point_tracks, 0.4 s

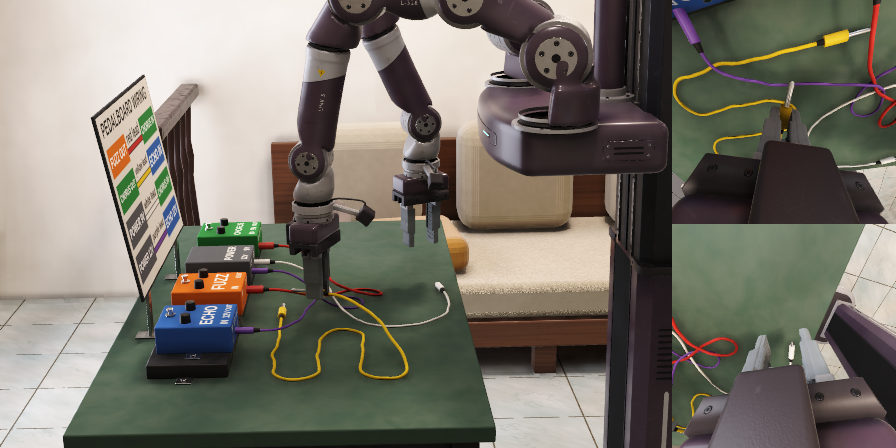R 159 25 2083, 2 95 30, 91 -14 39, 40. L -30 109 1834, 4 96 28, 41 -27 87, 13. Base. Camera 703, -3 -96 -28
0: (419.7, 174.7, 2.047)
1: (405.6, 238.7, 2.072)
2: (433.5, 234.0, 2.095)
10: (313.2, 219.3, 1.800)
11: (320.8, 285.5, 1.848)
12: (312.4, 291.9, 1.820)
base: (0.000, 0.000, 0.000)

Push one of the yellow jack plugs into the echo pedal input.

0: (438.7, 188.4, 1.980)
1: (423.0, 253.7, 2.008)
2: (454.3, 250.7, 2.020)
10: (275.4, 230.2, 1.777)
11: (279.6, 298.2, 1.820)
12: (278.6, 302.5, 1.801)
